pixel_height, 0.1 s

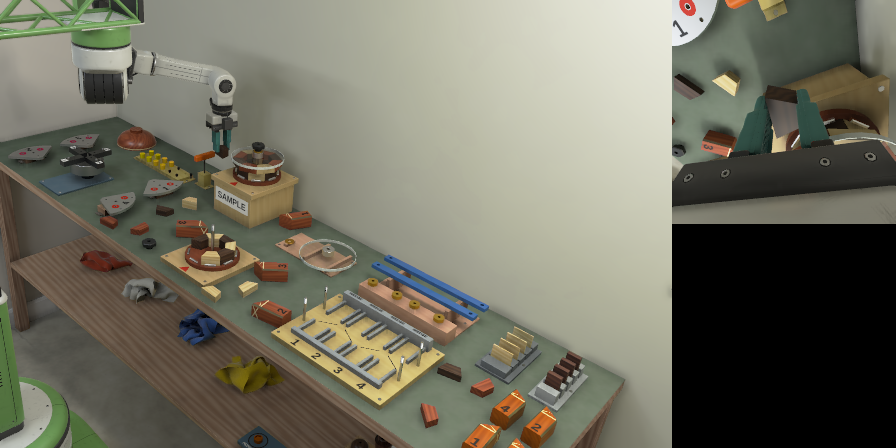R -300 933 2202, 0 100 0, 78 0 62, 29. Base. Camera 1126, 5 48 88, 100 -10 0

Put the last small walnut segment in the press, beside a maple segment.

R212149199500498500491
